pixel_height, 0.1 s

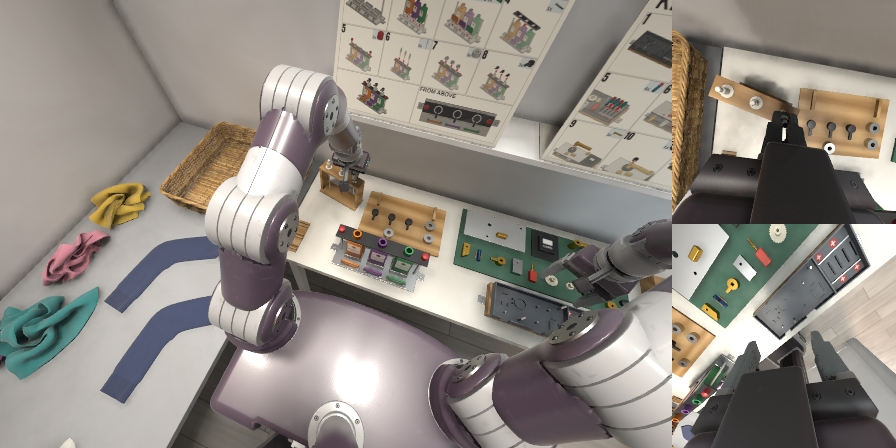R 523 612 193, -1 100 0, 59 1 -80, 74. L 57 643 572, 16 91 38, 93 -1 -38, 10. Base. Camera 827, 0 86 51, 100 0 0

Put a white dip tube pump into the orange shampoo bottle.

R563286216500500500500 L353167212512500495490 B500500500
